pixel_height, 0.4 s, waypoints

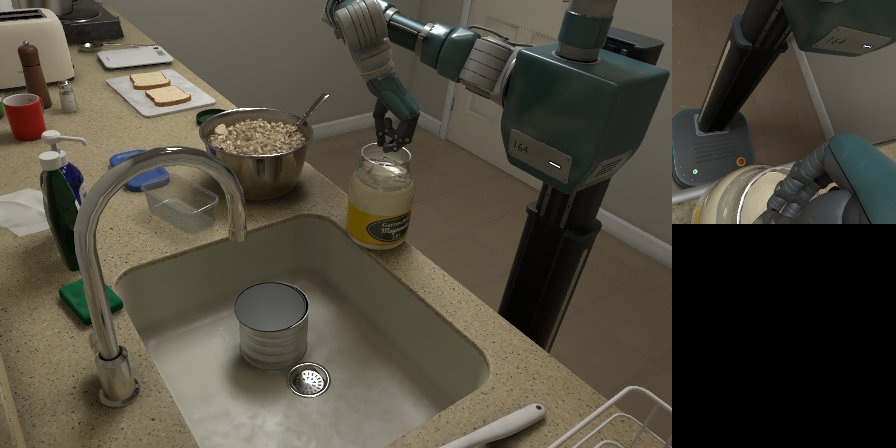R 121 453 941, -20 98 5, 96 21 -19, 0, tips 19 42 124, 21 56 126, 5 54 125, -10 40 66, -21 39 59. Camera 824, 4 56 82, 100 -7 0

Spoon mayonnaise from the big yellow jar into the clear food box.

R385144370500502503501t500506498i500496499m500497499r500500501l500500500
